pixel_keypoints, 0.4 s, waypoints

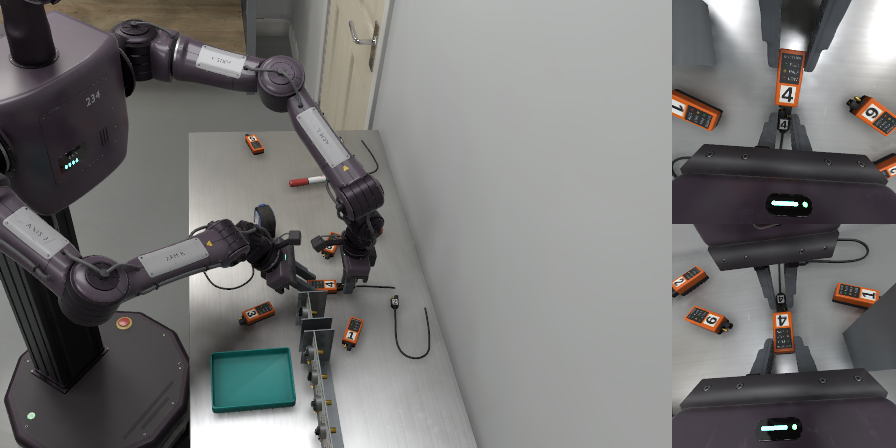R -57 134 1494, 64 48 60, 10 72 -68, 29. L 25 135 1509, -15 69 71, -13 -73 68, 18. Base. Camera 1182, 10 -70 -71

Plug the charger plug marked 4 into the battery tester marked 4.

R438553501475582494475593507 L515537498503585494504596502 B500500500
